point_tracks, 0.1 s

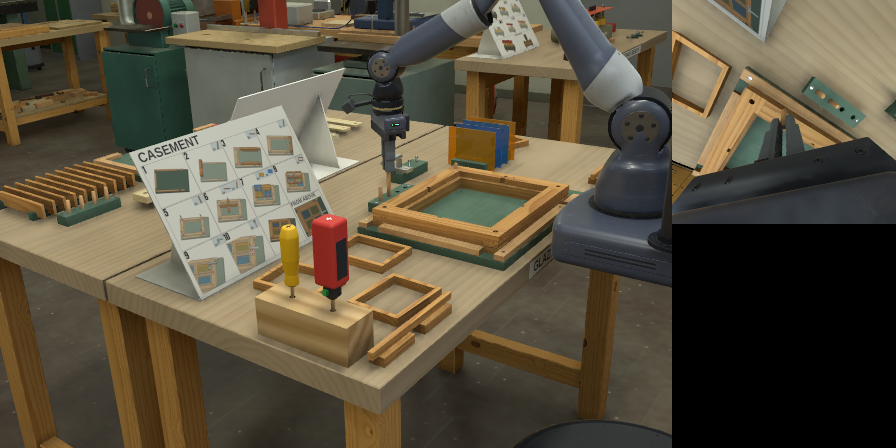R 117 -130 1663, 4 92 38, -23 -36 90, 8. Base. Camera 642, -4 -93 -38
0: (386.6, 111.4, 1.617)
1: (389.5, 166.2, 1.650)
2: (385.7, 162.5, 1.676)
base: (0.000, 0.000, 0.000)

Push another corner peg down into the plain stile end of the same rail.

0: (383.4, 117.1, 1.580)
1: (386.3, 172.6, 1.616)
2: (382.5, 170.0, 1.634)
